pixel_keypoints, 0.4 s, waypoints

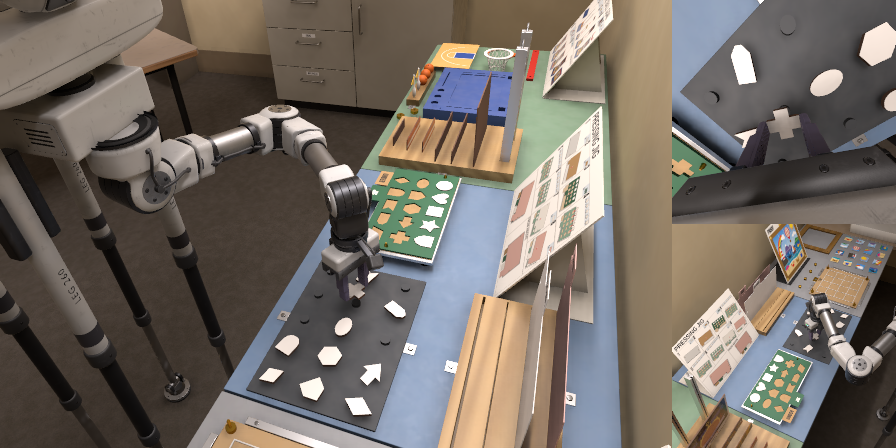R 36 127 1017, 8 78 62, -72 47 -50, 43. Base. Camera 786, -8 -77 -63

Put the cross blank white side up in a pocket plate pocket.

R536472540544529537531550538 B500500500
